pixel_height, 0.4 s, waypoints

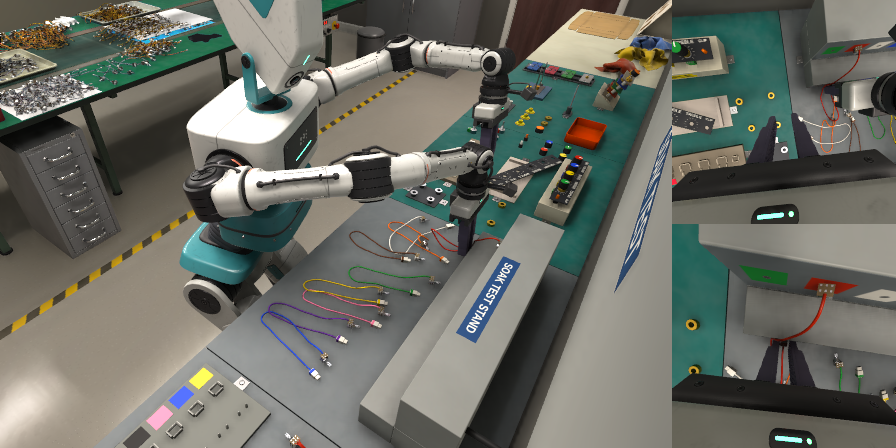R 343 774 824, 10 99 -7, -58 1 -81, 17. L 406 633 994, 6 97 -22, -58 -14 -80, 28. Base. Camera 820, 1 65 76, 100 -2 0

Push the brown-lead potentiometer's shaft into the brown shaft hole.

R464244057499500499507 L484164187 B500500500
